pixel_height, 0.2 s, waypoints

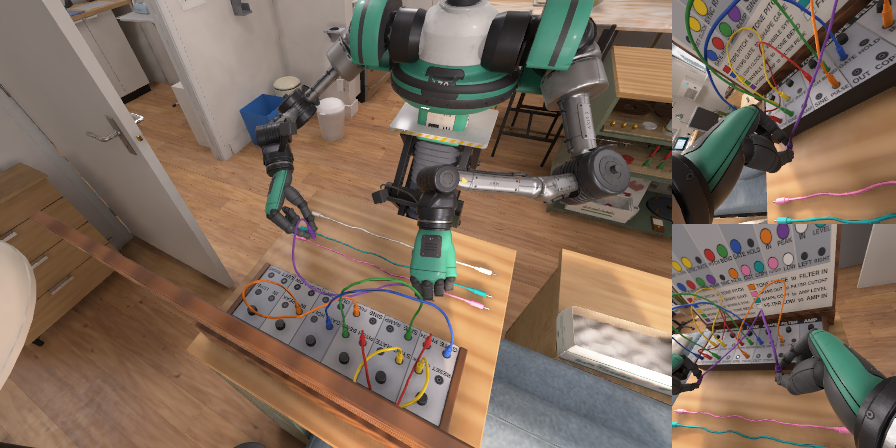R -98 477 426, 64 66 -40, -62 14 -77, 0, tips 13 37 125, 16 57 125, 7 44 66, -10 42 59, -21 40 54. L 128 544 305, 13 99 -11, 30 7 95, 0, tips 14 -35 124, 16 -56 126, 7 -45 65, -10 -42 58, -22 -41 53. Base. Camera 635, -6 73 68, 100 8 0

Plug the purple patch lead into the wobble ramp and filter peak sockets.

R309229158502501498500t501507498i501493498m500500500r500500500l500500500 L421287104507500517501t501493498i501507498m500500500r500500500l500500500 B500500500
